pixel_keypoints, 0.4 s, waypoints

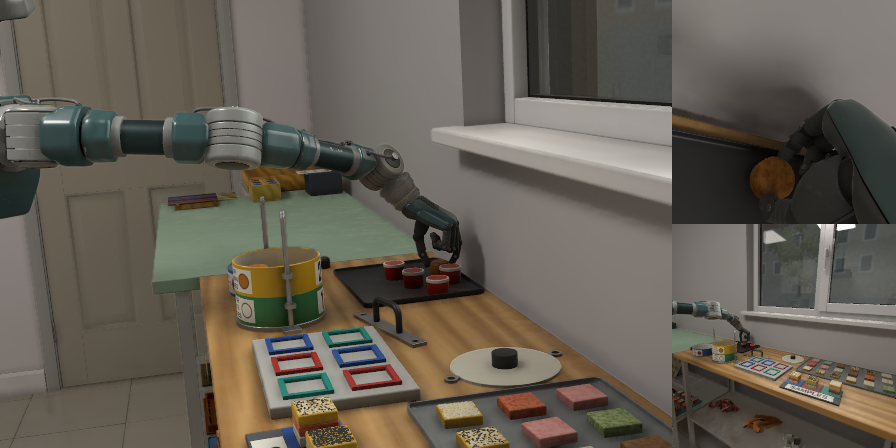R 205 72 1699, 8 96 25, 99 -4 -16, 20, tips 15 22 124, 15 70 125, 7 43 71, -10 40 63, -21 39 57. Base. Camera 1272, -7 -98 -18

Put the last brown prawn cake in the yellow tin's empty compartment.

R599458499596547498608546500t500505499i501496499m500500498r500501498l500501498 B500500500
